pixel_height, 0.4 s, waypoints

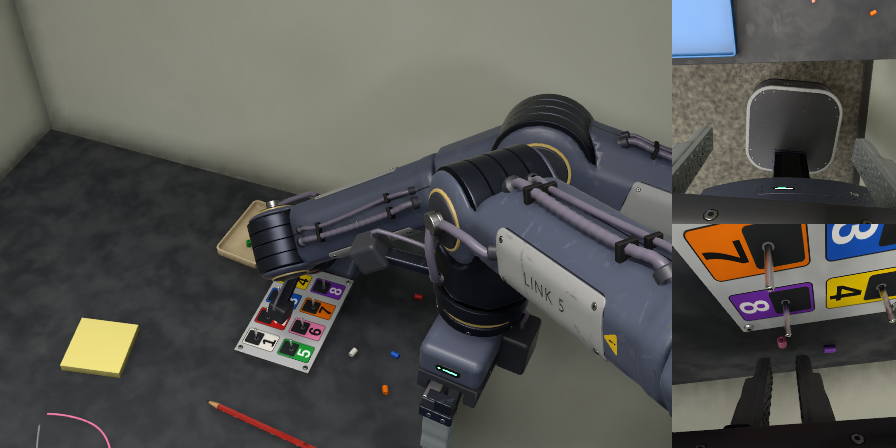R 8 897 835, 34 71 62, -88 0 48, 18. L 101 642 428, 0 100 0, 47 0 88, 110. Camera 928, -1 71 70, 100 1 0

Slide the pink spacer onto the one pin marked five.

R348254017 L464396286
